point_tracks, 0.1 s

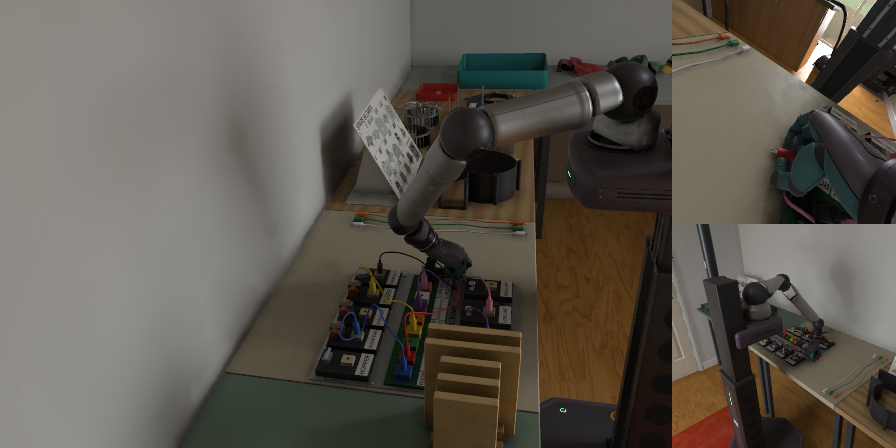R 290 130 1651, 8 75 66, 100 -2 -10, 13, tips 18 27 106, 17 67 108, 6 43 74, -10 40 66, -22 39 59. Base. Camera 885, -6 -89 -46
0: (449.4, 239.4, 1.572)
1: (441.1, 273.6, 1.653)
2: (454.3, 273.4, 1.650)
3: (0.018, 0.027, 0.106)
4: (0.017, 0.067, 0.108)
5: (0.006, 0.043, 0.074)
6: (-0.010, 0.040, 0.066)
7: (-0.022, 0.039, 0.059)
base: (0.000, 0.000, 0.000)

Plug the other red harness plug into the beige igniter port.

0: (454.1, 239.3, 1.574)
1: (446.2, 273.3, 1.655)
2: (459.0, 273.4, 1.651)
3: (0.017, 0.027, 0.106)
7: (-0.021, 0.039, 0.059)
